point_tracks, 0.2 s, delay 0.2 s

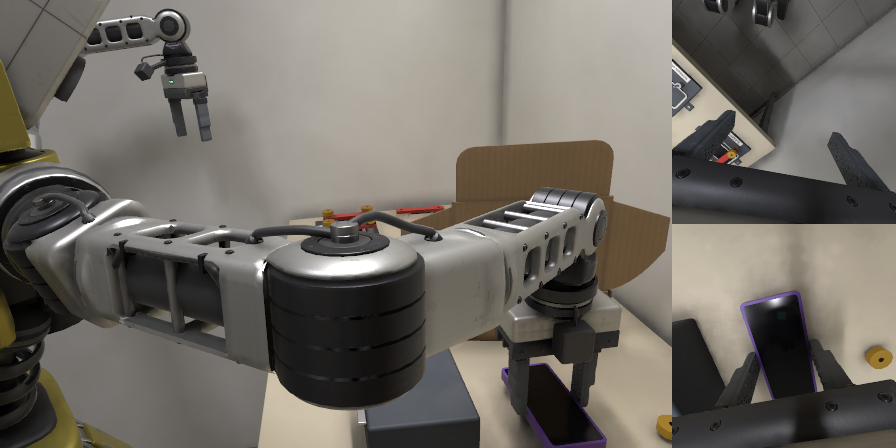R 237 192 535, 9 93 35, 99 -11 4, 58. L -302 -193 1015, 9 93 35, -65 -21 73, 110. Base. Camera 423, -9 -93 -35
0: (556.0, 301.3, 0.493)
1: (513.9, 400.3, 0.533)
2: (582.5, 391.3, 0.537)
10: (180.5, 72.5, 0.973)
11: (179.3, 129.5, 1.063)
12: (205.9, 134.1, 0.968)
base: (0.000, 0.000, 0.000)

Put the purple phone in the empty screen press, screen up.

0: (514.6, 239.6, 0.458)
1: (476.4, 349.9, 0.499)
2: (542.9, 341.9, 0.501)
10: (180.3, 72.5, 0.973)
11: (179.1, 129.5, 1.063)
12: (205.7, 134.1, 0.968)
